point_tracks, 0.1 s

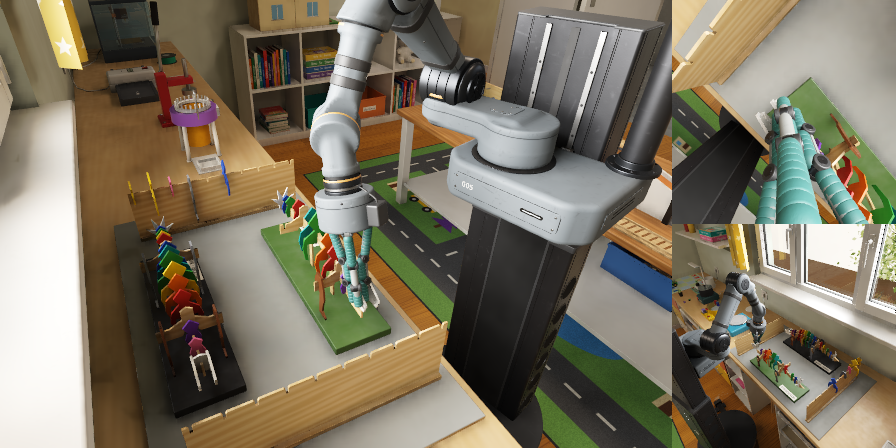R 40 131 819, 14 94 31, -90 25 -37, 8. Base. Camera 710, 0 -83 -56
0: (348.9, 233.4, 0.782)
1: (364.3, 293.4, 0.824)
2: (350.4, 298.3, 0.814)
base: (0.000, 0.000, 0.000)

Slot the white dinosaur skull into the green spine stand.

0: (348.9, 236.8, 0.781)
1: (362.3, 296.5, 0.825)
2: (352.3, 300.1, 0.817)
